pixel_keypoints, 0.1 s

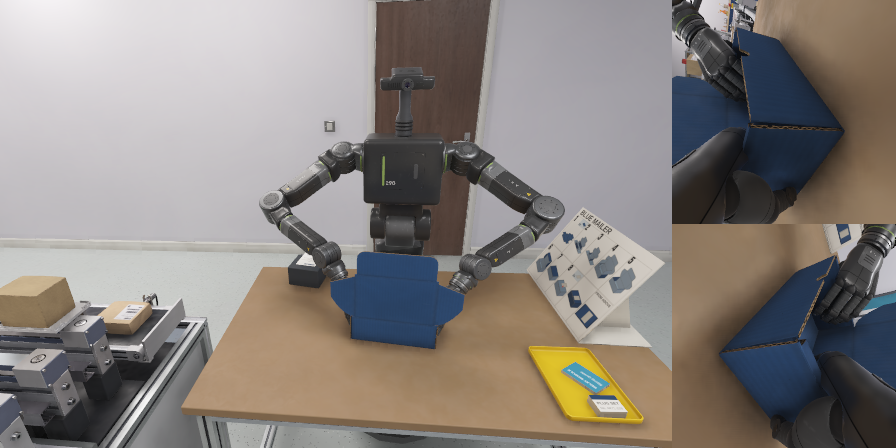R 53 300 1128, -12 99 -10, 98 10 -16, 14, tips 15 41 122, 21 71 124, 4 68 125, -13 68 121, -28 78 110. L 295 313 1083, -9 97 -24, 99 7 -12, 4, tips 16 -45 123, 21 -64 124, 3 -65 124, -13 -67 121, -27 -67 109. Base. Camera 727, -3 -93 -37

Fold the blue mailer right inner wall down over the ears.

R522586499514644498521645500t503523489i500496499m501492497r500501500l500500500 L600600504602661503597661502t504473486i500508498m500507498r501503499l500502500 B500500500
